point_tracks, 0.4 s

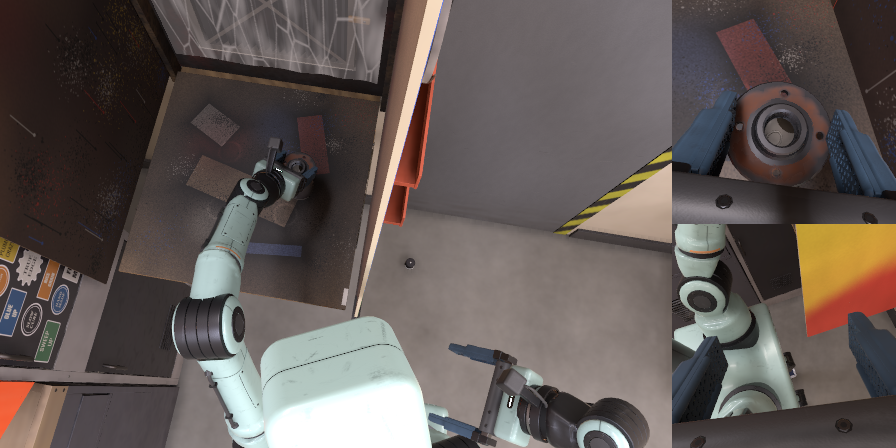R 168 237 787, -70 -4 72, 34 -90 28, 94. L -88 -132 1205, 35 -39 85, 87 47 -15, 70. Camera 1260, 0 -30 -96
0: (526.9, 407.1, 0.701)
1: (438.1, 422.3, 0.771)
2: (459.9, 346.5, 0.803)
10: (271.6, 181.4, 1.103)
11: (313.1, 173.6, 1.199)
12: (278.7, 155.3, 1.212)

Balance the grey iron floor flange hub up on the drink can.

0: (526.9, 407.2, 0.701)
1: (438.1, 422.4, 0.771)
2: (459.9, 346.5, 0.803)
10: (260.1, 185.6, 1.049)
11: (304.5, 177.0, 1.145)
12: (268.6, 157.8, 1.158)
